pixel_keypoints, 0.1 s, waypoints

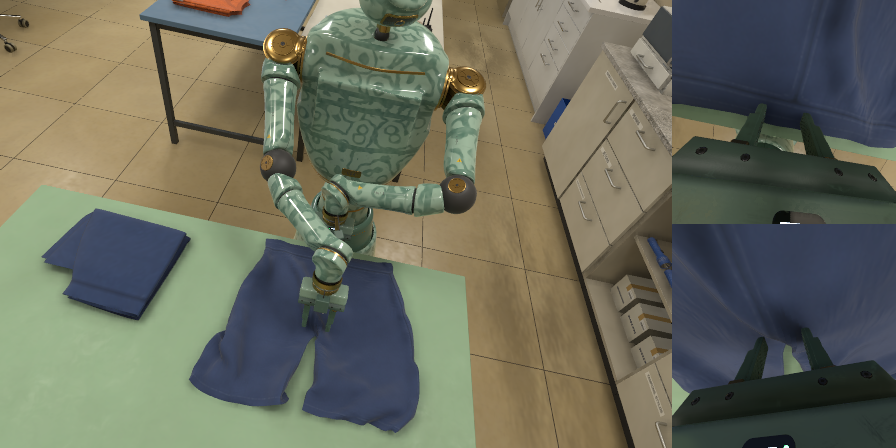R -49 248 1028, -20 84 50, 98 21 3, 48. L -24 81 1185, -15 78 60, -98 -19 0, 48. Base. Camera 1756, 14 -66 -74

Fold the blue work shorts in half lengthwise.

R489594505466643505493652505 L497494503479539504502546503 B500500500
